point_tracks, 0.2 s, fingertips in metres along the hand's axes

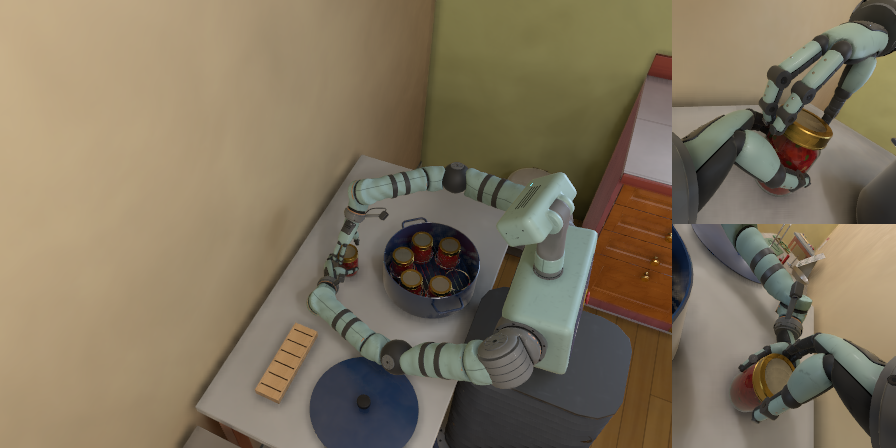R 38 86 1785, 4 65 76, -62 61 -49, 77, tips 13 -6 105, 18 84 105, 3 84 105. L 40 119 1825, 77 -21 60, 59 60 -54, 59, tips 13 -5 105, 18 -76 106, 3 -77 105. Base. Camera 2345, -4 -65 -76
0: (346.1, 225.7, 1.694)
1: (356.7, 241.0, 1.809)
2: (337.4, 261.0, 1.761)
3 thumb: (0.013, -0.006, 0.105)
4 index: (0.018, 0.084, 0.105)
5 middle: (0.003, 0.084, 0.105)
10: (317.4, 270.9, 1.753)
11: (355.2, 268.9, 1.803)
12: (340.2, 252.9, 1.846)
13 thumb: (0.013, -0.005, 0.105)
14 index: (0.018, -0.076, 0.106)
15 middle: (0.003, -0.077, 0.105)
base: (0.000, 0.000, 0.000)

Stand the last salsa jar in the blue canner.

0: (346.0, 226.0, 1.693)
1: (350.7, 239.0, 1.814)
2: (343.0, 263.4, 1.755)
10: (317.4, 270.9, 1.753)
11: (353.6, 267.5, 1.807)
12: (341.5, 254.5, 1.842)
13 thumb: (0.015, -0.030, 0.102)
14 index: (0.018, -0.060, 0.105)
15 middle: (0.002, -0.070, 0.104)
